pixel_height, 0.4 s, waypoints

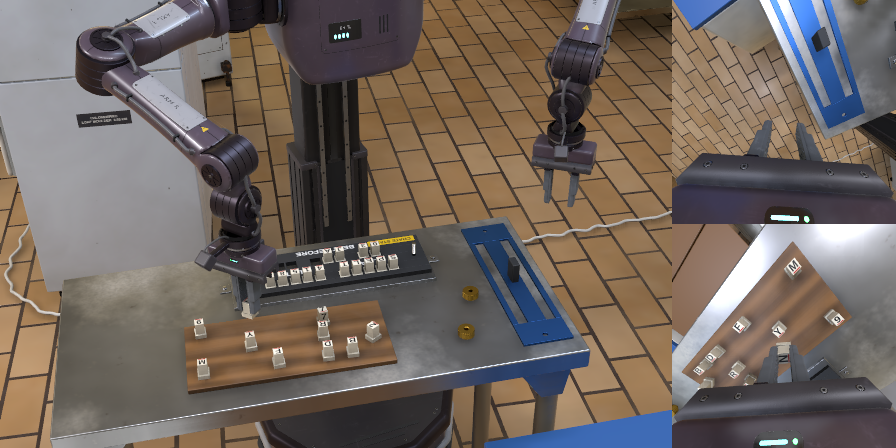R -196 1024 1300, 0 100 -1, -87 1 50, 15. L 388 998 1564, 0 100 0, -92 0 38, 34. Base. Camera 1118, -2 55 83, 100 4 0

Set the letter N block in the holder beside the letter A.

R281264094501549500485 L559197120500500500501 B500501500
